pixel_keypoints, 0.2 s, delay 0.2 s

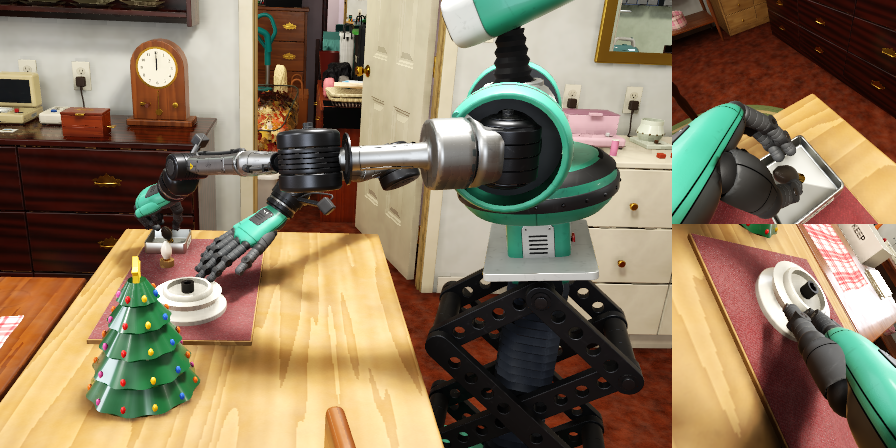R -159 102 1225, -14 92 37, -78 13 -61, 29, tips 56 104 74, 26 144 96, 4 153 102, -18 145 97, -40 123 85. L -358 0 1357, 7 66 75, 98 11 -19, 24, tips 14 -27 124, 23 -66 125, 7 -68 125, -10 -43 57, -22 -41 51. Base. Camera 545, 4 -94 -34

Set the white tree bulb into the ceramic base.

R420500502425582501410588509t500500500i500501499m503483516r500500500l500501500 L319399474341481457316477457t501505500i500495500m500495500r500501506l501502505 B500500500
